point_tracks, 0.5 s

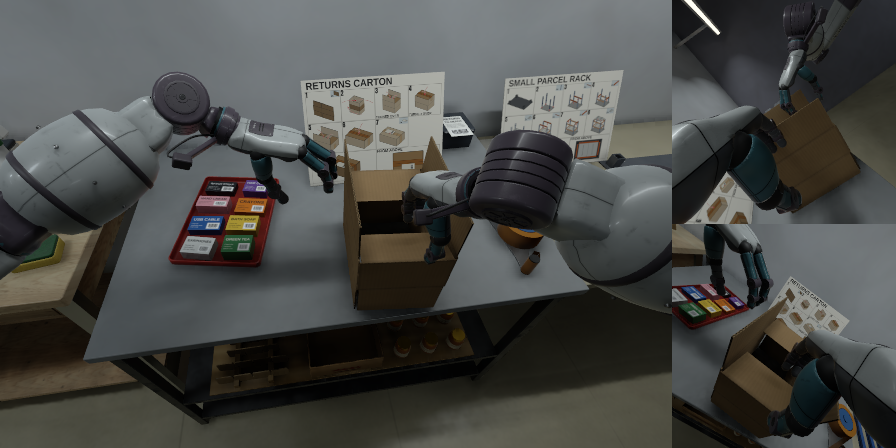R 153 18 590, 1 66 75, -17 -74 65, 74, tips 22 13 152, 29 108 154, 6 106 154. L -62 -68 649, 34 61 72, -94 25 23, 75, tips 21 -10 154, 30 -106 154, 5 -105 154. Base. Head -8 49. Camera 756, 0 -66 -75
0: (436.0, 182.8, 0.499)
1: (430.4, 254.5, 0.559)
2: (412.3, 214.4, 0.620)
3: (0.022, 0.013, 0.152)
4: (0.029, 0.108, 0.154)
5: (0.006, 0.106, 0.154)
10: (274.1, 140.1, 0.563)
11: (281.2, 195.0, 0.660)
12: (325.7, 181.6, 0.638)
13: (0.021, -0.010, 0.154)
14: (0.030, -0.106, 0.154)
15: (0.005, -0.105, 0.154)
base: (0.000, 0.000, 0.000)
head: (-0.131, 0.847)

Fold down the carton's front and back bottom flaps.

0: (489.4, 120.3, 0.474)
1: (473.3, 201.7, 0.532)
2: (442.8, 172.1, 0.582)
3: (0.022, 0.019, 0.153)
4: (0.029, 0.102, 0.154)
5: (0.006, 0.101, 0.154)
10: (274.1, 140.1, 0.563)
11: (281.3, 194.9, 0.660)
12: (325.6, 181.6, 0.638)
13: (0.022, -0.010, 0.154)
14: (0.030, -0.105, 0.154)
